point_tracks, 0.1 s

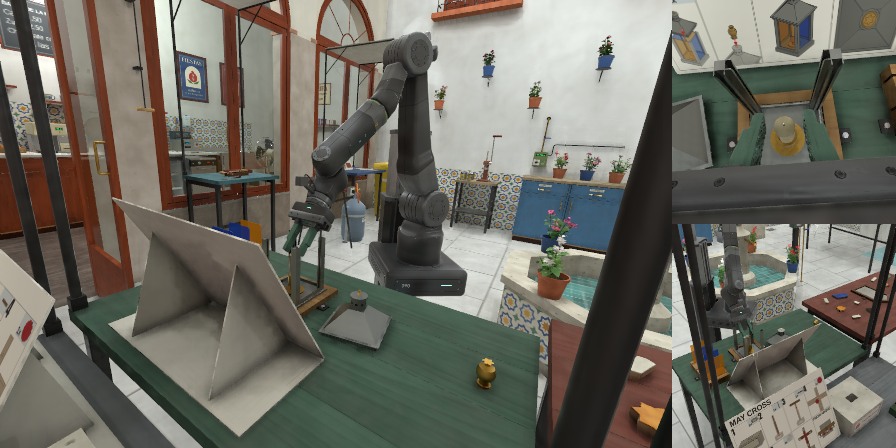R -102 61 759, -41 85 -34, -82 -18 54, 36. Camera 1192, 4 -96 -26
0: (314.7, 207.4, 0.800)
1: (302.4, 250.3, 0.744)
2: (285.3, 245.1, 0.774)

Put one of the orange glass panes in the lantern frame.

0: (317.3, 195.2, 0.796)
1: (299.9, 235.2, 0.740)
2: (285.7, 230.5, 0.769)
